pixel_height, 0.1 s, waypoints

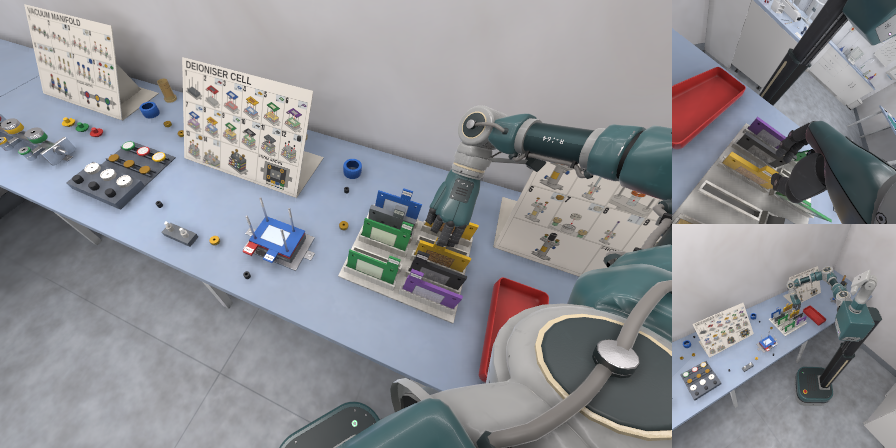R 240 558 362, 0 100 1, -41 1 -91, 23, tips 15 28 124, 24 66 125, 6 66 125, -10 40 66, -21 39 60. Base. Head -27 55. Camera 717, 0 82 57, 100 0 0

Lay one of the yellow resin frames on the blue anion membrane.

R441241121500500500499t500500500m500500500r500500499l500500500 B500500500 E502500
